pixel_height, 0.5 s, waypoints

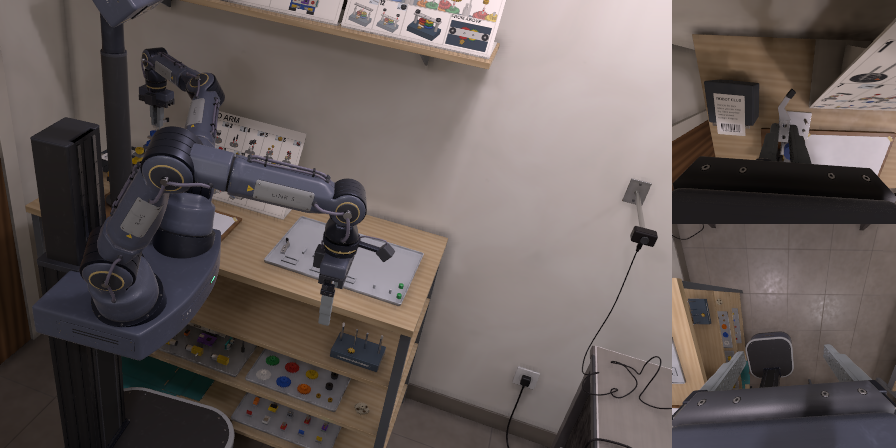R 91 776 976, 0 100 0, -23 0 -97, 110. L -503 913 2022, 0 100 0, 93 0 -38, 14. Base. Camera 1136, 7 52 85, 99 -13 0

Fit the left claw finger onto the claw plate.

R331299360 L156125210500500500487
